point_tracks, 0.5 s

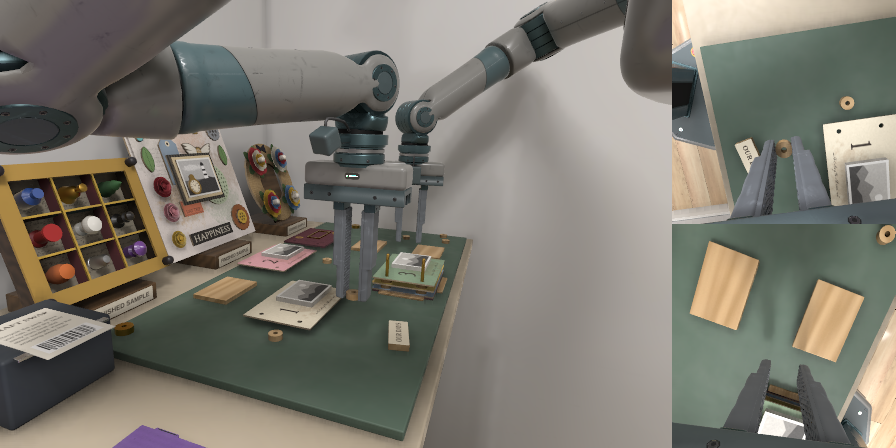R 163 27 933, -3 98 21, 99 6 -15, 32. L 23 86 552, -3 98 22, -93 -10 34, 19. Base. Camera 295, 3 -98 -22
0: (411.0, 181.9, 0.907)
1: (395.8, 234.4, 0.937)
2: (419.4, 235.9, 0.929)
10: (356.3, 198.3, 0.526)
11: (339.0, 285.1, 0.559)
12: (366.6, 289.7, 0.546)
base: (0.000, 0.000, 0.000)

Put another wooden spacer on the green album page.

0: (409.5, 179.9, 1.046)
1: (396.2, 226.1, 1.070)
2: (416.2, 226.4, 1.074)
10: (384.1, 177.1, 0.659)
11: (370.5, 248.4, 0.691)
12: (389.9, 250.9, 0.680)
